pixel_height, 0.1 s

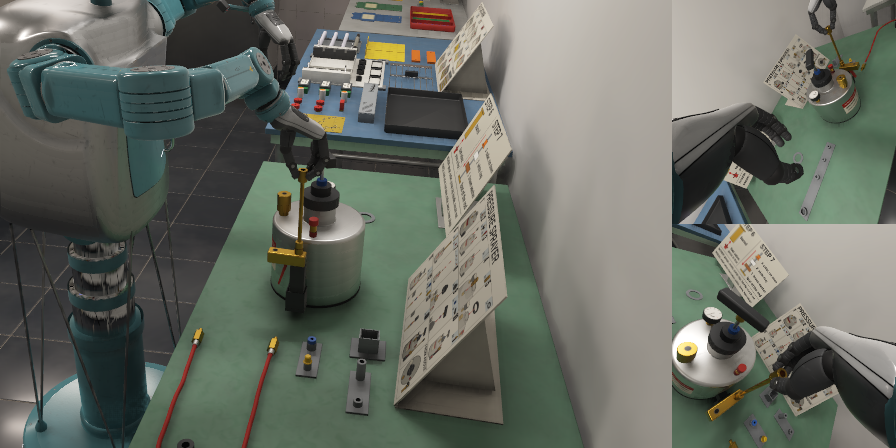R -29 541 1187, 0 100 0, 97 0 25, 8, tips 15 36 124, 24 59 125, 7 59 125. L -113 484 1631, 0 100 0, -81 0 58, 39, tips 15 -20 124, 23 -74 126, 6 -74 125. Base. Camera 868, 3 48 88, 100 -6 0

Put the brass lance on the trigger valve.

R301171326500500500492t502517494i498492497m500492497 L275070384500500500501t500500500i500500500m500500500 B500500500
